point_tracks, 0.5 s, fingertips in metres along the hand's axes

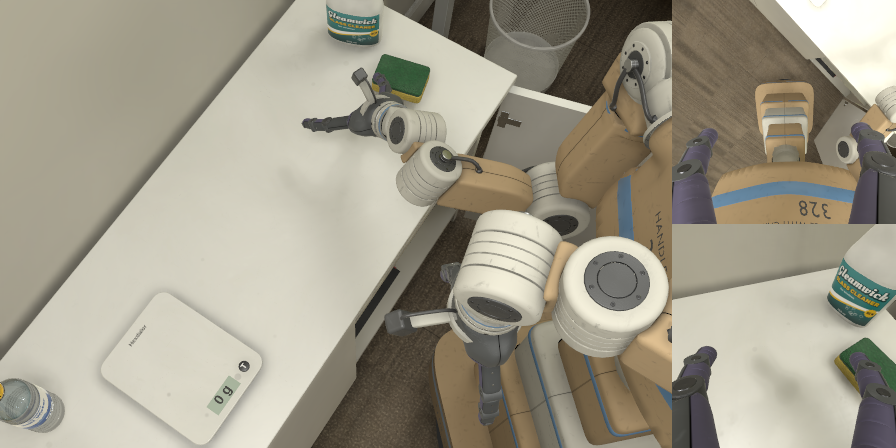R 15 -210 1332, -43 -33 84, 81 -56 20, 126, tips 0 -74 146, 0 74 147. L 133 119 789, 3 37 93, -20 -91 37, 126, tips 0 75 146, 0 -74 147. Camera 1996, -3 -37 -93
0: (377.4, 114.8, 1.232)
1: (308.8, 122.5, 1.318)
2: (377.9, 77.3, 1.347)
3 thumb: (0.000, -0.074, 0.146)
4 index: (0.000, 0.074, 0.147)
10: (484.0, 309.3, 0.677)
11: (448.7, 273.4, 0.816)
12: (486.0, 413.4, 0.762)
13 thumb: (0.000, 0.075, 0.146)
14 index: (0.000, -0.074, 0.147)

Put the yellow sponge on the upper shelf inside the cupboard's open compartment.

0: (408.3, 92.5, 1.248)
1: (342.9, 109.0, 1.331)
2: (388.4, 64.7, 1.361)
3 thumb: (0.000, -0.057, 0.146)
4 index: (0.000, 0.054, 0.147)
10: (484.6, 309.0, 0.677)
11: (449.0, 273.0, 0.816)
12: (486.3, 413.0, 0.762)
